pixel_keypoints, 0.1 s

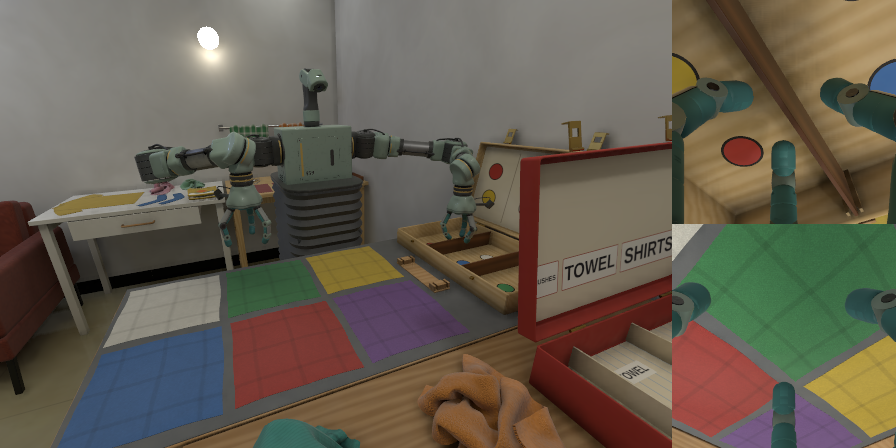R -244 35 867, 3 94 34, 80 -23 55, 91, tips 0 -58 147, 44 25 147, -44 25 147. L 433 43 1079, 5 95 31, 36 27 -89, 49, tips 0 35 146, 27 -16 146, -27 -16 146. Base. Camera 484, -3 -94 -34

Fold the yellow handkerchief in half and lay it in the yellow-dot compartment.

R416457512406524513434510510t500508500i490494500m510494500 L625454490630510485613500495t500504500i506497500m495497501 B500500500
